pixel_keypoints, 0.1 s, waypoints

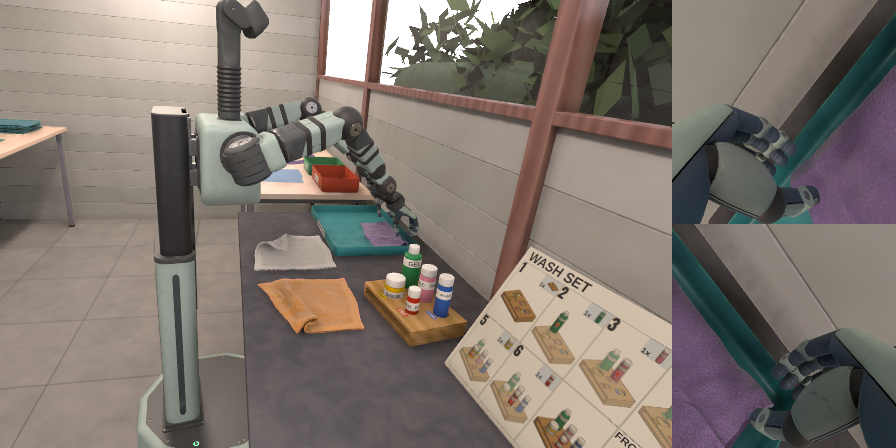R 234 32 1461, -8 93 35, 94 -4 33, 30, tips 13 18 104, 18 61 105, 3 60 105, -10 59 102. L 193 -36 1625, -9 94 34, -98 -3 -18, 31, tips 12 -17 105, 17 -61 105, 3 -61 105, -11 -60 102. Base. Camera 578, 8 -94 -34

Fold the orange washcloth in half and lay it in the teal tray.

R565447461555500463566499461t500500500i500499500m500500500r500500500 L543425469534470470544471469t500499500i500501500m500500500r500500500 B500500500
